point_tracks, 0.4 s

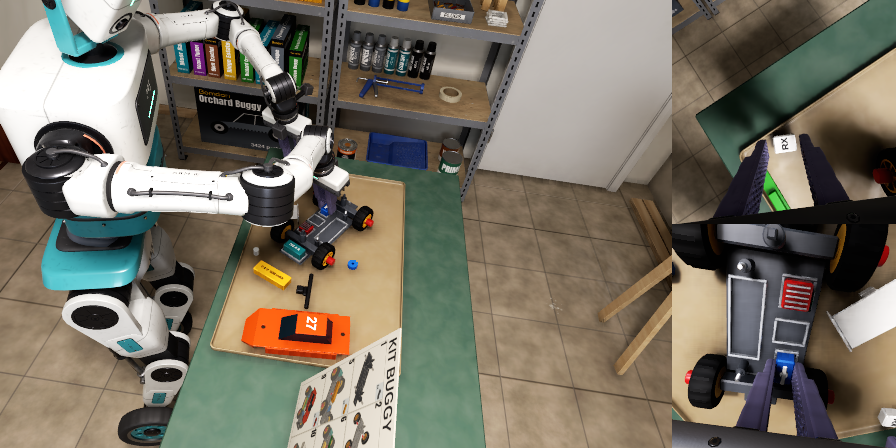R -23 -47 1225, 7 52 85, -80 -48 36, 21. L -119 -191 1328, 5 52 85, 84 44 -32, 39. Base. Camera 901, 9 -69 -72
0: (321.9, 177.5, 1.123)
1: (332.4, 208.6, 1.218)
2: (320.2, 201.5, 1.232)
10: (287.6, 127.0, 1.226)
11: (301.6, 160.2, 1.319)
12: (285.0, 152.1, 1.338)
base: (0.000, 0.000, 0.000)

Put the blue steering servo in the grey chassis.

0: (321.6, 178.2, 1.124)
1: (328.9, 207.5, 1.222)
2: (322.9, 204.0, 1.230)
10: (287.5, 129.1, 1.231)
11: (301.5, 162.1, 1.324)
12: (284.9, 153.9, 1.342)
